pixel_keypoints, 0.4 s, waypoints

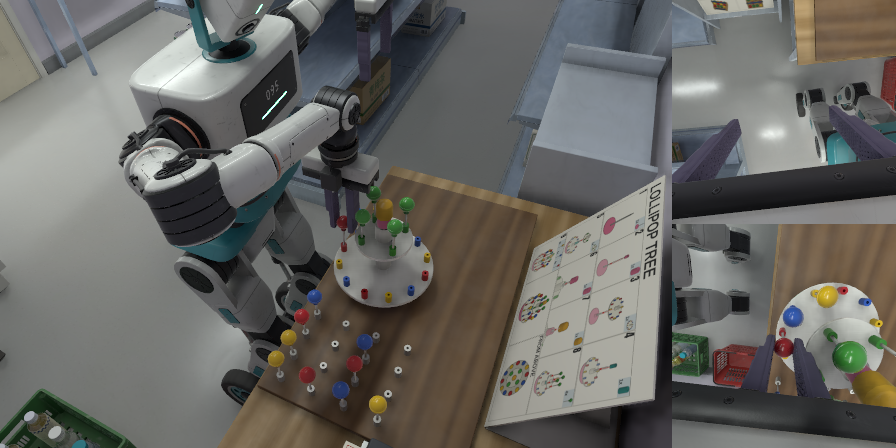R 15 -3 936, 6 69 73, 89 29 -35, 26. L 93 -385 1128, 6 68 73, -40 69 -61, 128. Base. Camera 823, -6 -68 -73

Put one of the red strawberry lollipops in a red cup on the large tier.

R504434509494495510519508506 L538179500 B500500500
